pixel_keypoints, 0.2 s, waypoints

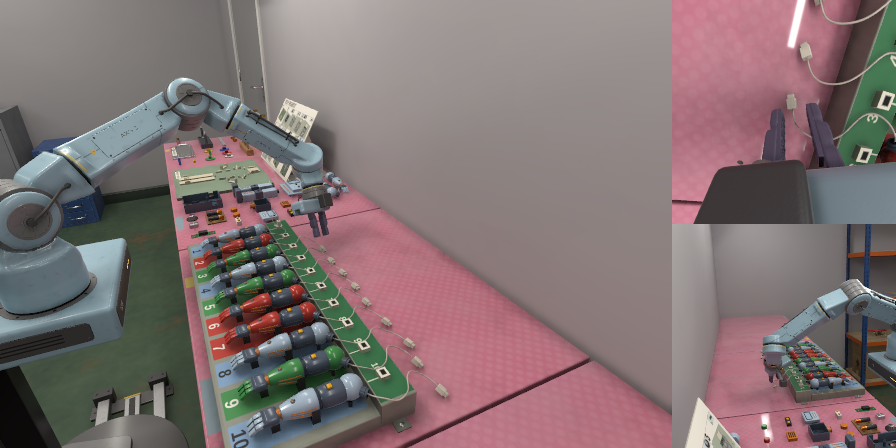R -33 19 1040, 23 97 -4, -65 13 -75, 23. Base. Camera 492, -3 -90 -44

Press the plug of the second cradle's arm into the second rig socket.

R477447503493509501482513501
